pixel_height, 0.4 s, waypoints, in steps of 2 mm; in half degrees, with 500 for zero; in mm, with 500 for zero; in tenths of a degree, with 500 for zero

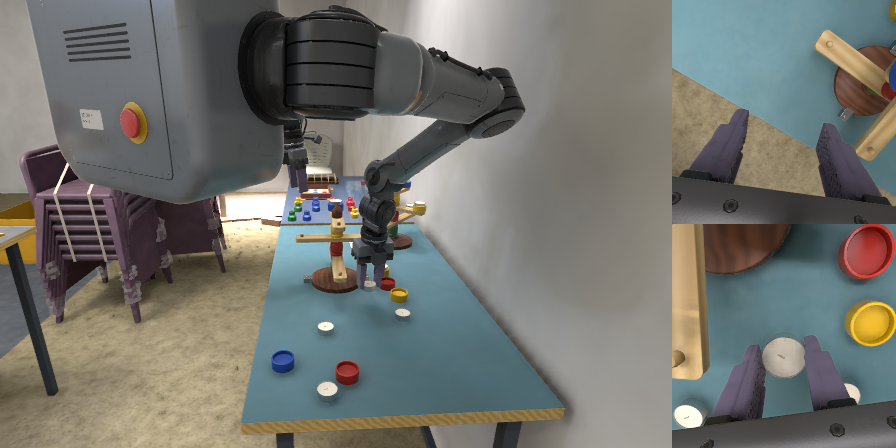R 91 466 900, -5 99 13, 95 0 32, 37. L -113 281 1181, 11 99 5, 44 0 -90, 62. Base. Camera 1336, 0 33 95, 100 -1 0

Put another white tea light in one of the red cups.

R385267439500500500496 L298185527 B500500500
